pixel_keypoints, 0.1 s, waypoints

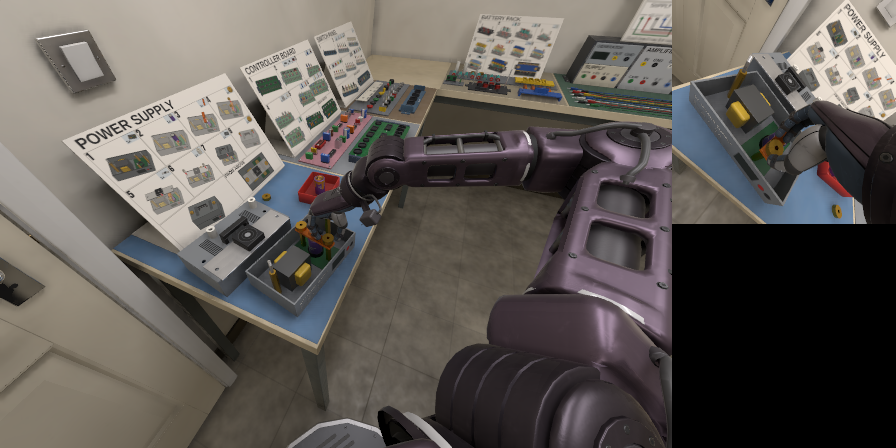R -16 21 523, 1 70 71, -96 -20 21, 25, tips 13 20 105, 20 58 106, 5 58 105, -8 34 54, -18 33 49. Base. Head -31 46. Camera 483, 0 -70 -72

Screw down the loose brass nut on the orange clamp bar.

R489445502500508525483520480t500501500i500500500m500500500r500500502l500500502 B500500500 E503500
